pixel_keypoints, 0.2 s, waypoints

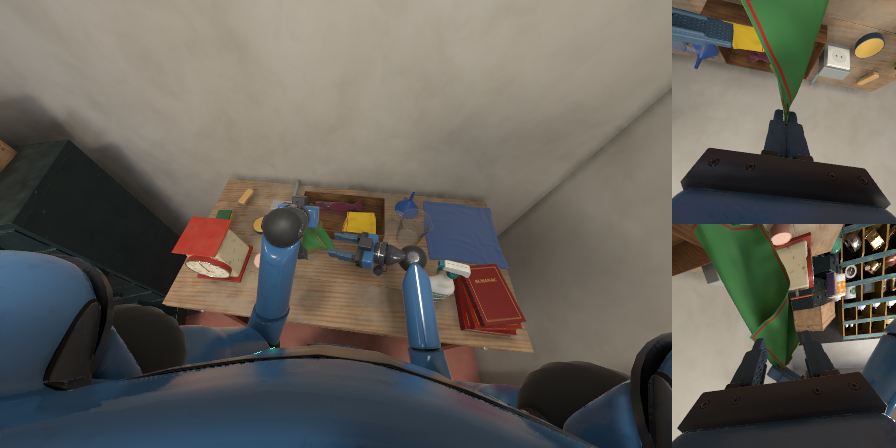R -1 63 681, -94 -15 31, -30 79 -53, 50. L -80 -44 644, 9 -23 97, -99 -10 7, 6. Base. Camera 879, 0 -56 -83

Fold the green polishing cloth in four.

L461488500468475499475476500
